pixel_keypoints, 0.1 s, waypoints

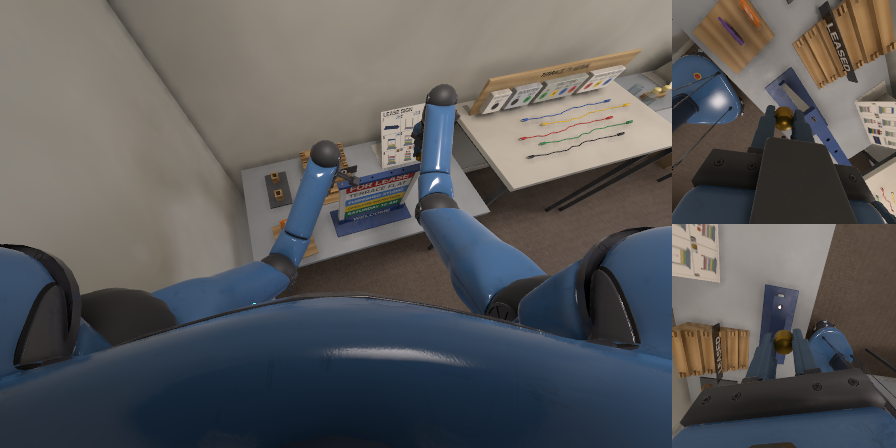R 308 -248 815, 9 41 91, 60 70 -38, 26. L -31 -123 784, -2 22 97, 50 -84 20, 26. Base. Camera 1040, 0 -43 -90

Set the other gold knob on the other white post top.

R592357506580394499585399511 L491422505493441501489448507 B501499501
